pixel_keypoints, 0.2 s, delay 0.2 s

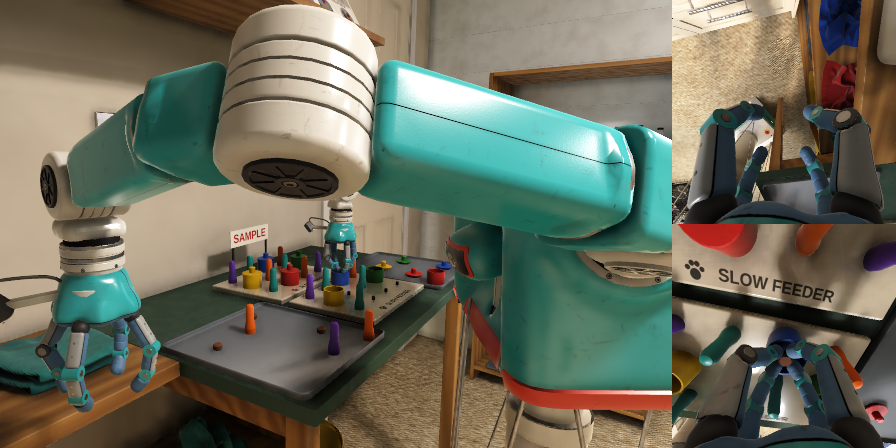R 10 117 1166, -2 99 17, 90 -6 44, 11, tips 0 -11 123, 13 0 122, 0 14 122, -12 0 122. L -255 171 488, -2 99 16, -100 -1 -5, 60, tips 0 37 123, 37 0 123, 0 -37 123, -37 0 123. Base. Camera 363, 1 -99 -16

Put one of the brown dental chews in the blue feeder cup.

R504498499496566498509565501t500495500i505500500m500504500r495500500 L260573500228733500306732500t500501500i501500500m500500500r500500500 B500500500
